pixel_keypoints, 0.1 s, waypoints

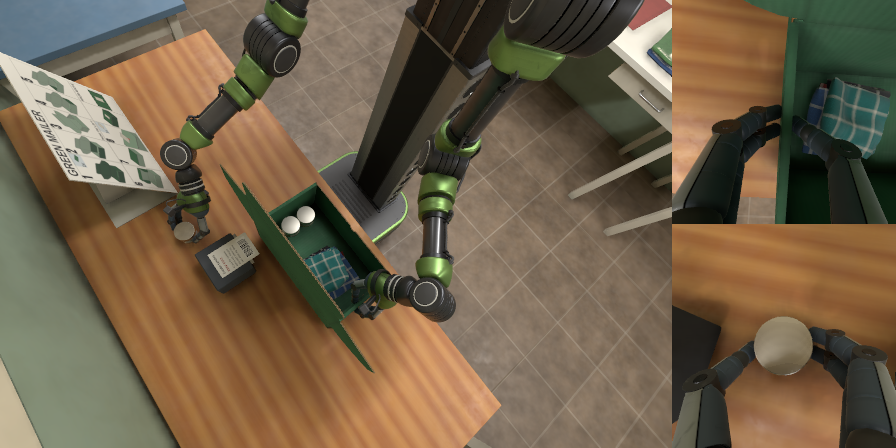R -430 21 904, -43 70 57, -81 -58 9, 51, tips 0 -35 146, 12 34 147, -12 33 147. L 60 208 813, -41 50 77, -60 -78 19, 5, tips 0 13 146, 12 -9 147, -12 -9 147. Base. Camera 934, 12 -32 -94

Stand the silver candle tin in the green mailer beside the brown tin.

R358463500357517501344502499t500517495i500486497m500488497 L546595500520614499524622501t500491496i500509496m500507497 B500500500
